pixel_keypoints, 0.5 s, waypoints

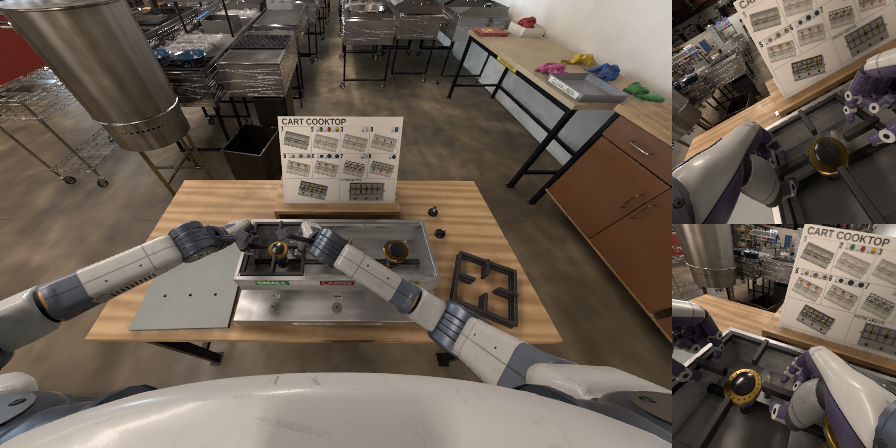R -119 67 704, -46 52 72, 1 -80 59, 18, tips 15 24 124, 15 70 125, 6 43 72, -10 41 66, -22 39 59. L -255 65 701, 22 58 79, -2 81 -59, 17, tips 15 -24 124, 15 -70 125, 7 -42 72, -10 -40 64, -21 -39 59. Base. Head 0 52. Camera 1523, 0 -62 -79

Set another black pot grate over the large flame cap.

R484493456468534456469514466t500500500i500500500m500500502r500500500l500500500 L403485462424529465427514467t500501500i500500500m500499501r500500501l500500500 B500500500
